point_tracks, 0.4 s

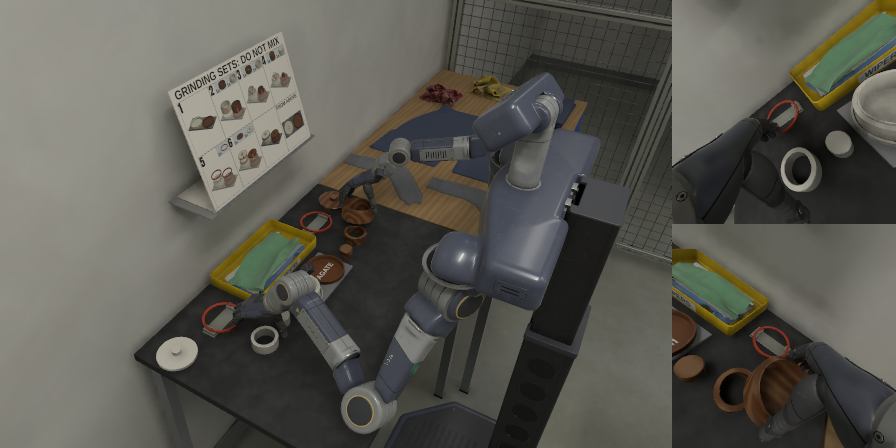R 70 -56 1804, -6 87 48, -92 -24 32, 96, tips 15 -12 123, 21 102 125, 4 102 125, -13 97 122, -28 95 107. L -185 260 1430, 0 78 63, 87 31 -38, 96, tips 15 17 120, 21 -111 121, 4 -111 123, -12 -112 119, -28 -108 99. Base. Camera 1170, 1 -78 -63
0: (359.7, 171.5, 1.746)
1: (373.7, 209.7, 1.786)
2: (340.2, 201.5, 1.823)
3: (0.015, -0.012, 0.123)
4: (0.021, 0.102, 0.125)
5: (0.004, 0.102, 0.125)
6: (-0.013, 0.097, 0.122)
7: (-0.028, 0.095, 0.107)
10: (258.7, 291.6, 1.355)
11: (281.5, 333.2, 1.408)
12: (244.4, 315.9, 1.452)
13: (0.015, 0.017, 0.120)
14: (0.021, -0.111, 0.121)
15: (0.004, -0.111, 0.123)
16: (-0.012, -0.112, 0.119)
17: (-0.028, -0.108, 0.099)
base: (0.000, 0.000, 0.000)

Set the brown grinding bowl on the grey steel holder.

0: (356.7, 175.2, 1.721)
1: (369.7, 212.5, 1.769)
2: (340.1, 203.9, 1.806)
3: (0.014, 0.028, 0.127)
4: (0.020, 0.082, 0.128)
5: (0.004, 0.085, 0.125)
6: (-0.012, 0.092, 0.123)
10: (258.7, 291.6, 1.355)
11: (281.5, 333.3, 1.408)
12: (244.4, 316.0, 1.452)
13: (0.015, 0.018, 0.120)
15: (0.004, -0.112, 0.123)
17: (-0.028, -0.109, 0.099)
